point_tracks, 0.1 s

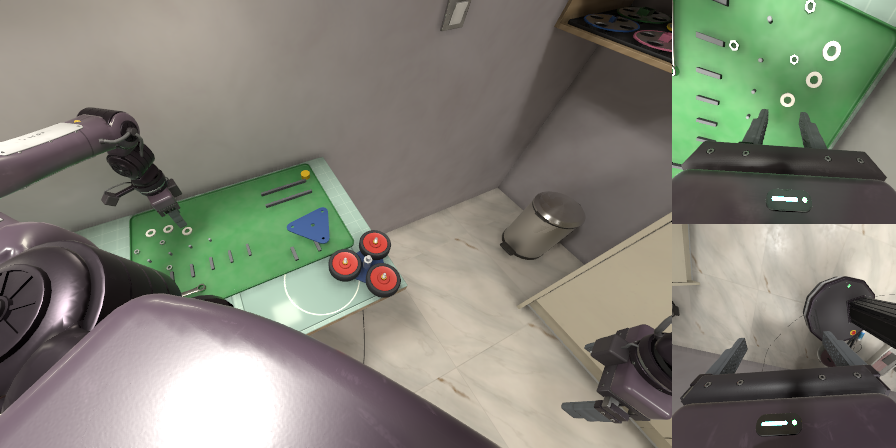R 408 252 435, 0 59 81, -70 58 -42, 110. L -444 -19 747, 1 59 81, -62 -63 46, 44. Base. Head 30 54. Camera 1472, 0 -59 -81
0: (656.8, 366.0, 0.338)
1: (595.8, 346.3, 0.462)
2: (571.5, 411.8, 0.407)
10: (153.3, 186.2, 0.650)
11: (173.2, 209.3, 0.762)
12: (181.2, 223.4, 0.732)
base: (0.000, 0.000, 0.000)
head: (0.525, 0.943)

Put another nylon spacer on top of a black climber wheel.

0: (657.0, 366.1, 0.338)
1: (596.0, 346.4, 0.462)
2: (571.7, 411.9, 0.407)
10: (154.0, 189.6, 0.662)
11: (173.3, 211.7, 0.774)
12: (181.3, 225.7, 0.744)
head: (0.523, 0.942)
